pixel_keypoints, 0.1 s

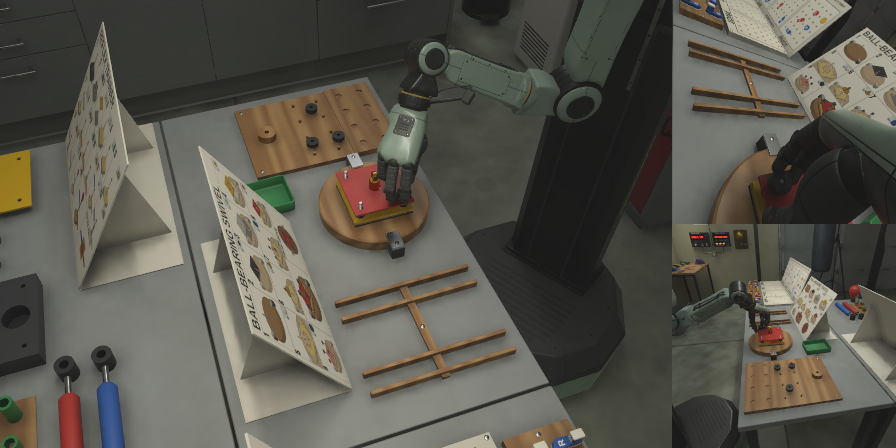R 144 -81 1396, 2 67 74, -44 67 -60, 38, tips 20 31 149, 33 89 151, 8 89 152, -13 49 80. Base. Camera 1071, -2 -66 -75

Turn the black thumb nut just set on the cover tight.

R557380498560433496550457500t499499500i497492499m500491497r500500500 B500500499
